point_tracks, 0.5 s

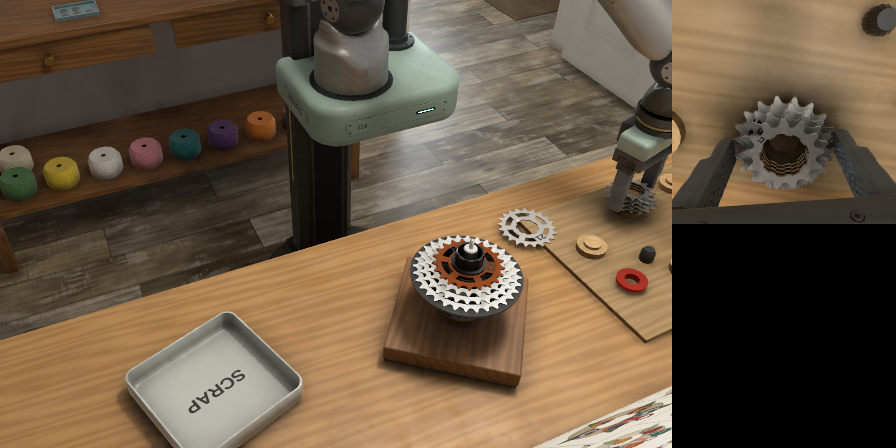R 462 -51 1063, 0 75 66, -79 41 -46, 77. Base. Camera 711, 0 -75 -66
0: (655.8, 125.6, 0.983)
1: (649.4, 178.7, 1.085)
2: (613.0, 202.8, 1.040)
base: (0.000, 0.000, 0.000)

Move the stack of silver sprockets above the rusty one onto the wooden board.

0: (652.1, 134.5, 0.994)
1: (644.4, 187.6, 1.093)
2: (612.0, 209.2, 1.053)
